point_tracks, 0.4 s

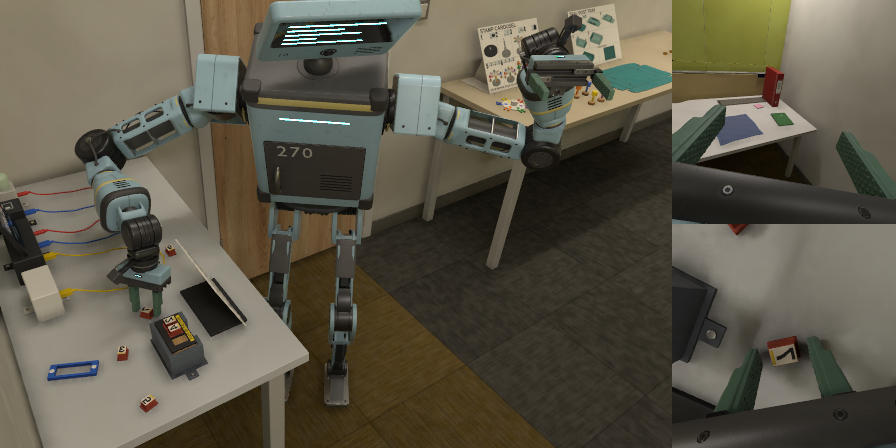R -456 204 1343, -9 89 44, -96 -19 18, 46. L 445 -242 1032, 2 64 -77, -100 1 -2, 110. Camera 994, 5 -81 -58
0: (142.9, 264.7, 1.290)
1: (158.1, 310.6, 1.337)
2: (133.4, 304.7, 1.349)
10: (554.1, 64.7, 1.124)
11: (540.4, 92.4, 1.031)
12: (610.0, 91.8, 1.034)

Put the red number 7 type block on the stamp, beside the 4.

0: (142.5, 265.4, 1.290)
1: (156.9, 311.0, 1.338)
2: (134.0, 305.7, 1.348)
10: (554.1, 64.8, 1.124)
11: (540.4, 92.4, 1.031)
12: (610.0, 91.8, 1.034)
